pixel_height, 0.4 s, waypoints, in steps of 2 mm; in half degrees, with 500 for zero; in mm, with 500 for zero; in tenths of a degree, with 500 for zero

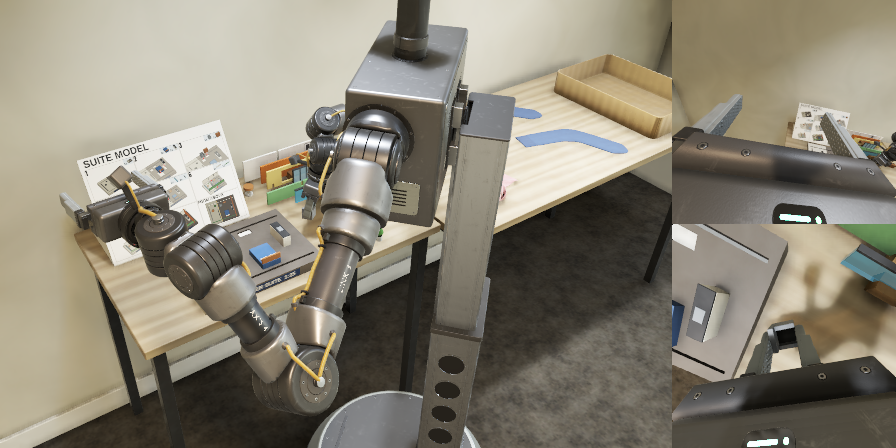R -71 1149 1607, -22 97 6, 29 1 96, 31. L -373 616 914, -65 7 76, 76 6 65, 110. Base. Camera 2022, 0 60 80, 100 -1 0

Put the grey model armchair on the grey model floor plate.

R290205438500556499469 L102188703 B500500500
